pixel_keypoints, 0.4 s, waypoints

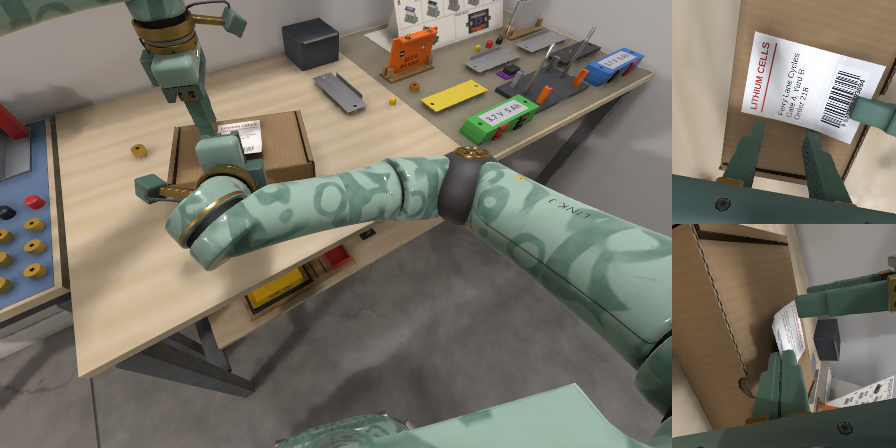R -158 -110 454, -20 -53 82, -9 -83 -56, 0. L -212 -166 471, 0 57 82, 23 80 -56, 36. Base. Camera 410, 0 -57 -82

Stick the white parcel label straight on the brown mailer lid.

R395451515403411512400393512 L379254574403375562402346557 B500500500
